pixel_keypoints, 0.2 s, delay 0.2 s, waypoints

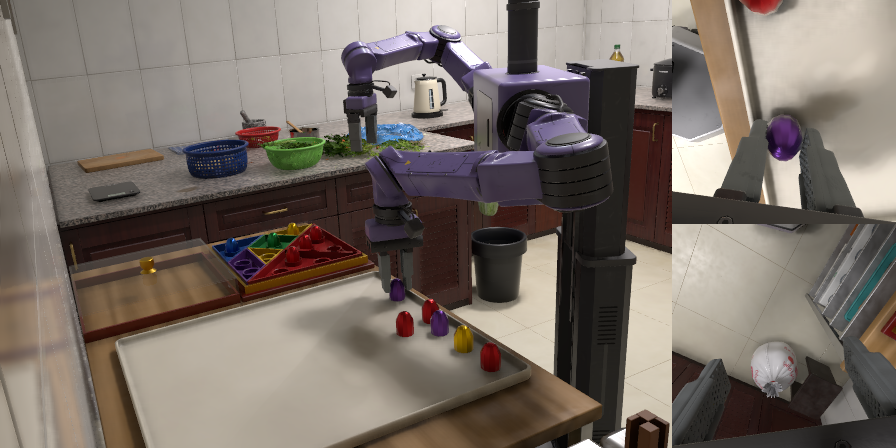R 74 -213 1624, 8 95 31, -42 31 -85, 94. L 112 109 1144, 8 95 30, -99 12 -12, 29. Base. Camera 502, -8 -95 -31

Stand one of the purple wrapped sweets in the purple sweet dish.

R524308500535371500519384500 L526459514519553515541548515 B500500500
